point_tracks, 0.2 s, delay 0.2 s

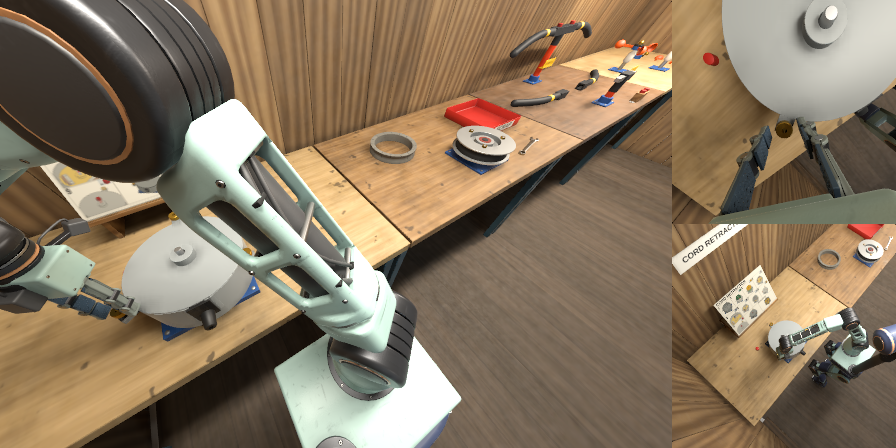R -450 172 453, -1 64 77, 99 -8 8, 46. Base. Camera 1462, 0 -64 -77
0: (56.3, 281.9, 0.361)
1: (94.8, 309.6, 0.451)
2: (130.0, 306.0, 0.456)
base: (0.000, 0.000, 0.000)

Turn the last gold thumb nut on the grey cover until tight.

0: (55.7, 281.8, 0.361)
1: (94.8, 323.1, 0.435)
2: (128.6, 293.7, 0.472)
